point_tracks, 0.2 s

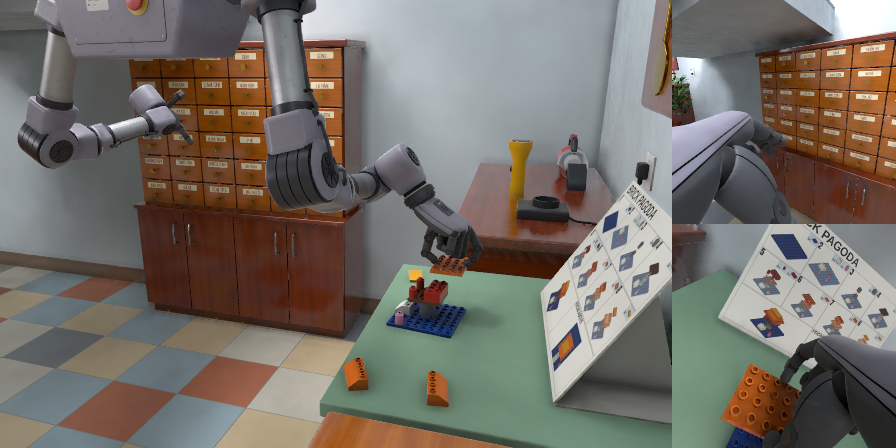R 230 80 1096, 3 96 28, 88 11 -47, 34, tips 15 13 115, 24 80 116, 5 43 66, -12 41 60, -27 39 54. L -461 -273 1641, 39 56 73, 53 51 -68, 96, tips 15 12 123, 26 -105 124, 5 -106 125, -16 -106 122, -40 -102 103. Base. Camera 496, -1 -96 -29
0: (451.1, 204.9, 1.061)
1: (436.4, 260.7, 1.108)
2: (462.5, 264.6, 1.083)
3: (0.015, 0.013, 0.115)
4: (0.024, 0.080, 0.116)
5: (0.005, 0.043, 0.066)
6: (-0.012, 0.041, 0.060)
7: (-0.027, 0.039, 0.054)
10: (156.9, 103.7, 1.553)
11: (188.7, 140.2, 1.602)
12: (175.6, 124.8, 1.680)
13: (0.015, 0.012, 0.123)
14: (0.026, -0.105, 0.124)
15: (0.005, -0.106, 0.125)
16: (-0.016, -0.106, 0.122)
17: (-0.040, -0.102, 0.103)
base: (0.000, 0.000, 0.000)

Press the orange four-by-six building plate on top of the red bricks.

0: (435.4, 206.4, 1.036)
1: (424.2, 263.9, 1.080)
2: (443.1, 267.1, 1.061)
3: (0.016, 0.017, 0.114)
4: (0.024, 0.075, 0.115)
5: (0.005, 0.044, 0.066)
6: (-0.011, 0.041, 0.059)
7: (-0.027, 0.039, 0.053)
